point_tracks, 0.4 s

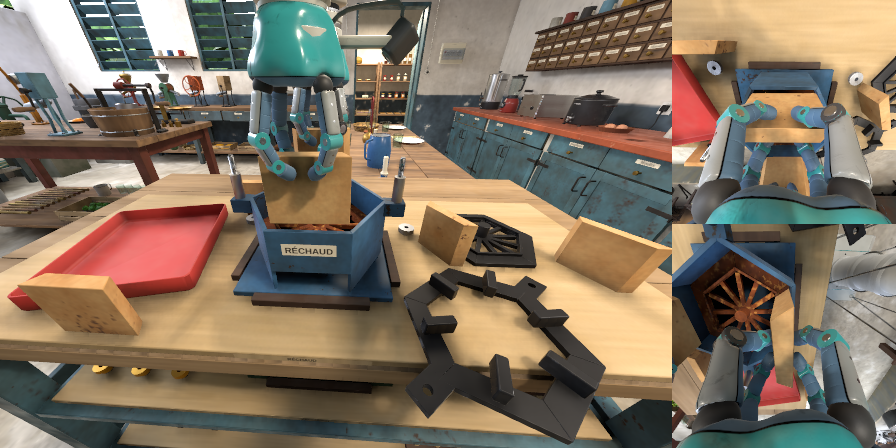R -34 -62 244, 0 85 53, -75 35 -56, 26, tips 0 -20 121, 18 0 121, 0 19 121, -19 0 121. L -24 -143 373, -1 85 53, 74 -34 57, 25, tips 0 20 121, 20 0 121, 0 -19 120, -18 0 121. Base. Head 6 32. Camera 274, 0 -85 -53
0: (293.2, 19.8, 0.181)
1: (320.2, 162.0, 0.257)
2: (285.5, 170.6, 0.231)
3: (0.000, -0.020, 0.121)
4: (0.018, 0.000, 0.121)
5: (0.000, 0.019, 0.121)
6: (-0.019, 0.000, 0.121)
10: (319.0, 46.1, 0.310)
11: (331.0, 135.7, 0.386)
12: (309.9, 139.0, 0.360)
13: (0.000, 0.020, 0.121)
14: (0.020, 0.000, 0.121)
15: (0.000, -0.019, 0.120)
16: (-0.018, 0.000, 0.121)
base: (0.000, 0.000, 0.000)
head: (0.100, 0.551)

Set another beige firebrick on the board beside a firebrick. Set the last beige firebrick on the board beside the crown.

0: (363.4, -15.2, 0.166)
1: (364.5, 147.2, 0.239)
2: (347.2, 153.0, 0.220)
3: (0.000, -0.003, 0.112)
4: (-0.008, 0.000, 0.104)
5: (0.000, -0.007, 0.104)
6: (0.008, 0.000, 0.103)
10: (296.7, -13.7, 0.258)
11: (311.6, 103.7, 0.329)
12: (294.3, 104.6, 0.312)
13: (0.000, 0.003, 0.112)
14: (-0.007, 0.000, 0.104)
15: (0.000, 0.006, 0.105)
16: (0.007, 0.000, 0.105)
